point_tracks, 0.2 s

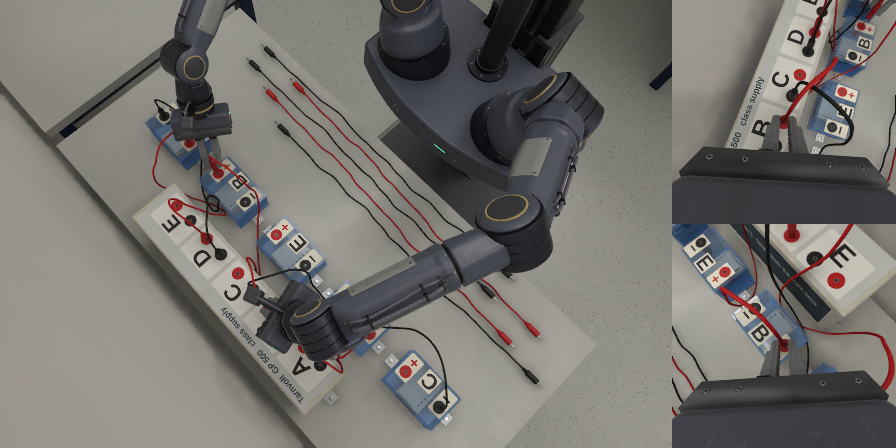R -257 -131 1113, 8 73 68, -99 14 -4, 11. L -120 152 969, -43 0 90, 53 -81 25, 11. Base. Camera 1131, 0 -29 -96
0: (197.7, 110.3, 1.032)
1: (219.7, 159.4, 1.114)
2: (204.8, 161.4, 1.113)
10: (292.8, 317.5, 0.861)
11: (273.9, 299.5, 0.973)
12: (264.3, 314.1, 0.965)
base: (0.000, 0.000, 0.000)

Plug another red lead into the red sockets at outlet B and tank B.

0: (197.7, 110.2, 1.032)
1: (217.0, 159.7, 1.114)
2: (207.4, 161.0, 1.113)
10: (293.1, 317.2, 0.861)
11: (272.5, 301.8, 0.972)
12: (266.4, 311.2, 0.967)
